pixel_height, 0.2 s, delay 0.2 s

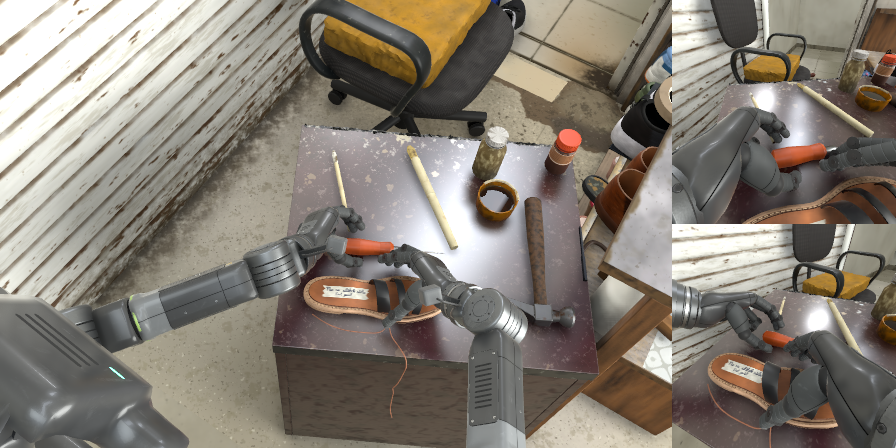R 119 1011 480, -61 79 3, 0 -4 100, 96, tips 15 -9 124, 21 102 125, 4 103 126, -12 103 122, -27 99 104. L 68 1019 570, 63 77 8, 2 8 -100, 50, tips 15 -14 124, 24 -80 125, 7 -80 125, -10 -40 66, -21 -39 60. Camera 1044, 3 86 51, 100 -3 0

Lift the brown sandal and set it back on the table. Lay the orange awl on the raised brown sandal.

R384290026500500500500t500500500i500500500m500500500r500500500l500500500 L356245020500500500499t500500500i500500500m500501500r500500500l500500500
